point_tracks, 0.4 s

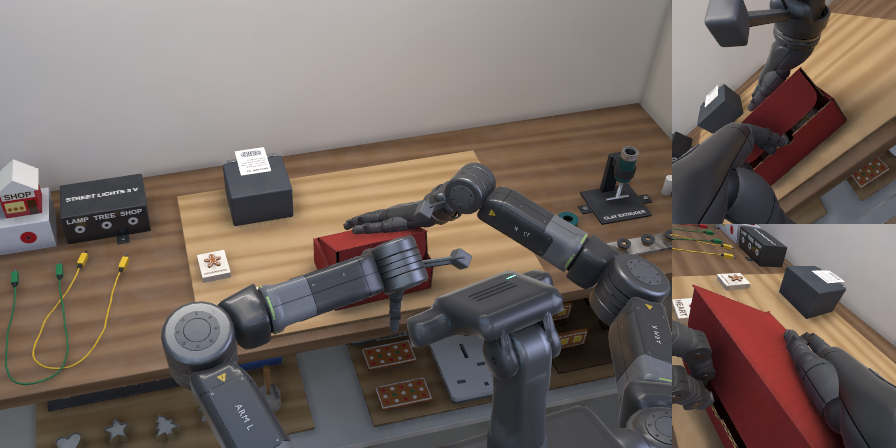R 96 64 1592, -21 86 47, -75 -45 48, 29, tips 54 104 74, 27 143 96, 4 154 102, -18 145 97, -40 123 85. L 84 123 1463, -1 71 70, 19 69 -70, 96, tips 15 12 123, 24 -106 124, 6 -106 125, -10 -40 66, -21 -39 60. Base. Camera 1986, 0 -74 -67
0: (403.8, 200.8, 1.536)
1: (398.3, 264.3, 1.580)
2: (377.1, 251.7, 1.604)
3: (0.054, 0.104, 0.074)
4: (0.027, 0.143, 0.096)
5: (0.004, 0.154, 0.102)
6: (-0.018, 0.145, 0.097)
7: (-0.040, 0.123, 0.085)
10: (388.6, 247.0, 1.379)
11: (393.0, 323.3, 1.423)
12: (377.2, 271.3, 1.504)
13: (0.015, 0.012, 0.123)
14: (0.024, -0.106, 0.124)
15: (0.006, -0.106, 0.125)
16: (-0.010, -0.040, 0.066)
17: (-0.021, -0.039, 0.060)
base: (0.000, 0.000, 0.000)

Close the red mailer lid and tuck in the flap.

0: (404.1, 201.3, 1.536)
1: (398.5, 264.7, 1.581)
2: (377.3, 252.0, 1.605)
3: (0.054, 0.104, 0.075)
4: (0.027, 0.144, 0.096)
5: (0.004, 0.153, 0.102)
10: (387.6, 246.1, 1.381)
11: (391.8, 321.8, 1.427)
12: (376.2, 269.5, 1.507)
13: (0.016, 0.012, 0.123)
15: (0.006, -0.110, 0.125)
16: (-0.010, -0.041, 0.066)
